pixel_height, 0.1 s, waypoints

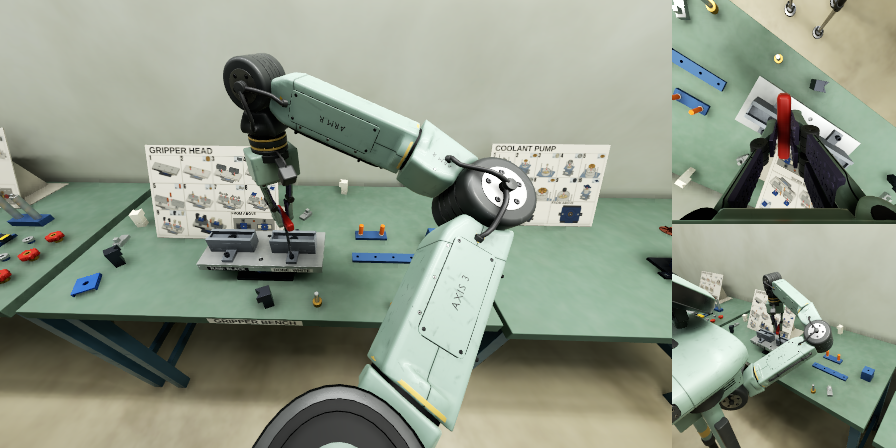R -116 304 386, 0 100 0, -85 0 -53, 15. Base. Head 1 41. Camera 539, 0 65 76, 100 0 0

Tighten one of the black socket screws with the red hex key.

R283215227501500500485 B500499500 E505500
